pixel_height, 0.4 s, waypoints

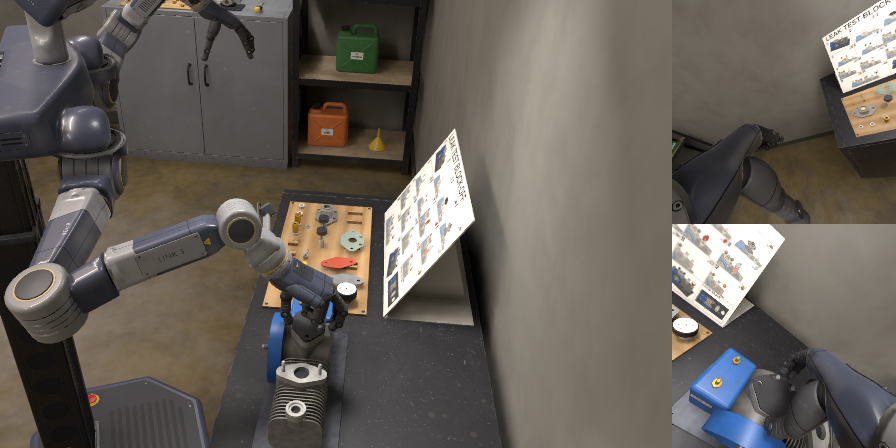R -13 745 832, 2 100 1, 100 -2 -5, 62, tips 16 8 124, 23 86 126, 6 85 125, -10 42 58, -21 41 53. L -258 528 1593, 0 100 0, -95 0 -32, 96, tips 15 12 123, 21 -106 124, 4 -106 125, -13 -107 122, -28 -104 102. Base. Camera 887, 2 55 84, 100 -4 0

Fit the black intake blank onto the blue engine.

R309308163500500500496t499497500i500492500m500491500r500498508l500498507 L226054359500500500500 B500500500
